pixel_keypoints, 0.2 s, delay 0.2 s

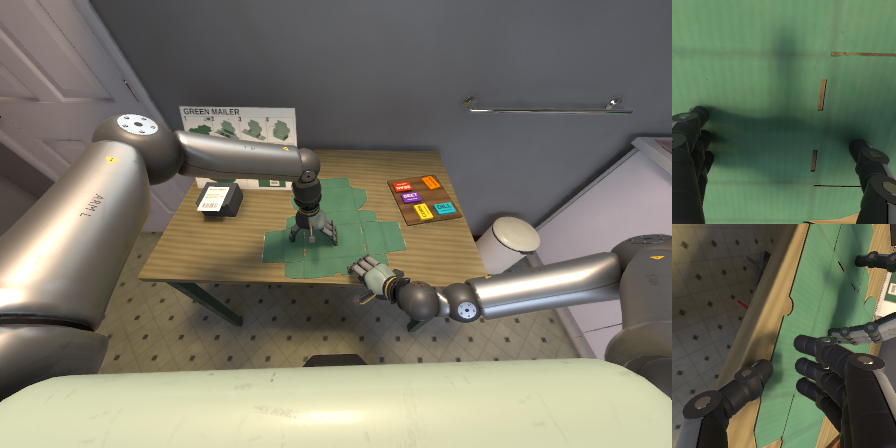R 72 147 672, -43 -4 90, -40 -89 -23, 20, tips 0 -19 145, 23 18 147, 0 18 147, -23 18 147. L -77 47 766, 0 60 80, -100 4 -3, 126, tips 0 71 145, 23 -74 146, 0 -75 146, -23 -75 146. Base. Camera 1460, 0 -60 -80

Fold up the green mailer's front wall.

R547590519525583517519562515t500499500i500500500m500500500r500500500 L473490512456523511495521509t500492503i500508503m500508503r500507502 B500500500
